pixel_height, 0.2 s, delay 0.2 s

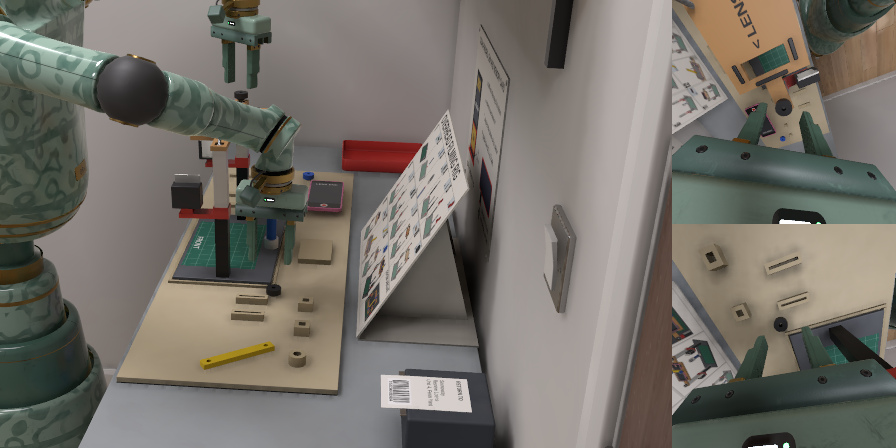R -81 655 1397, -1 100 0, -99 -1 12, 48. L -160 438 1704, 0 100 0, -79 0 62, 46. Base. Camera 741, 2 39 92, 100 -4 0

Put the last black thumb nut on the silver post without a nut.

R269272051500499499500 L240078302 B500500500
